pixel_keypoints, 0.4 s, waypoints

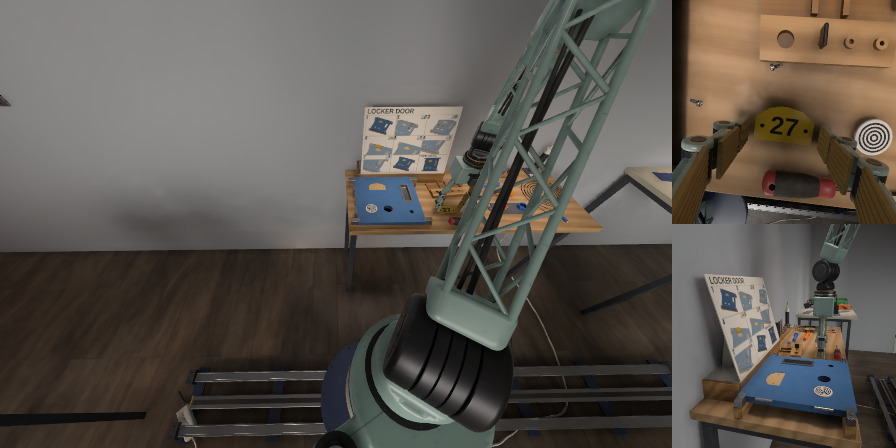R 520 -82 1022, 0 63 77, 100 -1 1, 91. Base. Camera 774, 0 -64 -77

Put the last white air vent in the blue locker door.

R637427461614459466635461462 B500500500
